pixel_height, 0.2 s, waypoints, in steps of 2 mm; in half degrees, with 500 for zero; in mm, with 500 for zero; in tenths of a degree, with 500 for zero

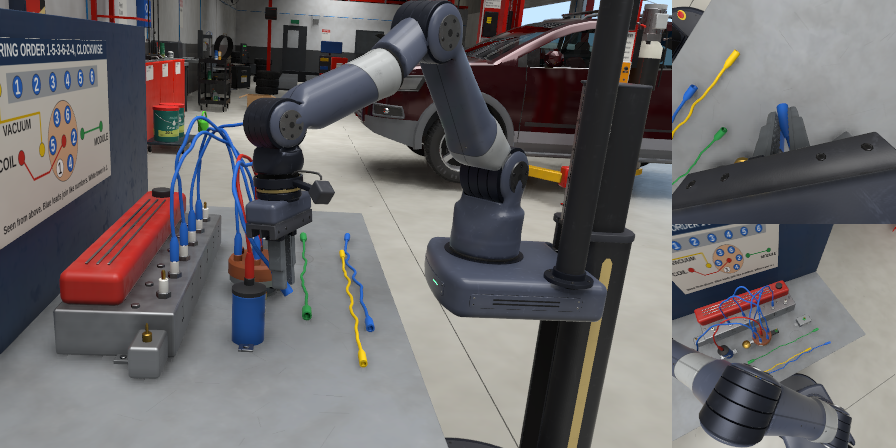R -57 325 847, 9 100 -4, -42 1 -91, 13. Base. Camera 1293, 2 27 96, 100 -6 0

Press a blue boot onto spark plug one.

R245257495511496524487 B500500500
